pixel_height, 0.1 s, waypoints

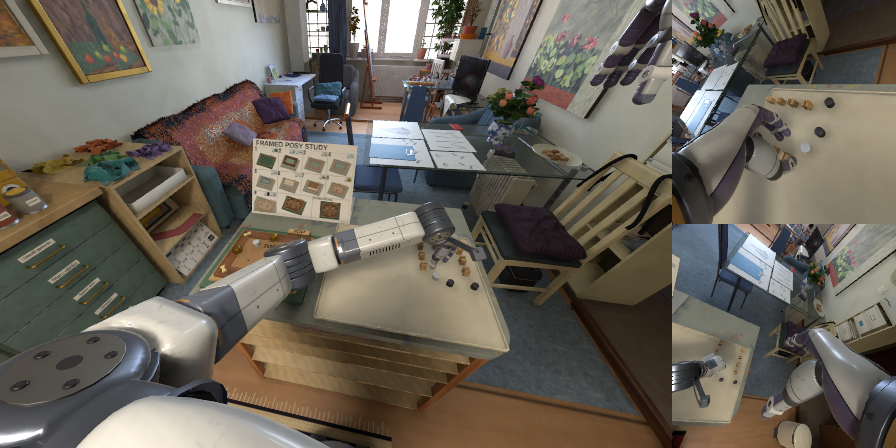R 373 55 339, 0 100 0, 42 0 91, 96, tips 15 -12 123, 21 106 124, 4 106 125, -13 107 122, -28 104 102. L 299 514 420, -1 100 0, -78 0 -63, 33, tips 14 -23 124, 24 -71 125, 7 -71 126, -10 -40 66, -21 -39 60. Base. Head 25 41. Camera 598, 0 66 75, 100 0 0

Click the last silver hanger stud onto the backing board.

R621083543 L439264069500500499499t500501500i500501500r500500500l500499499 B500500500 E499499
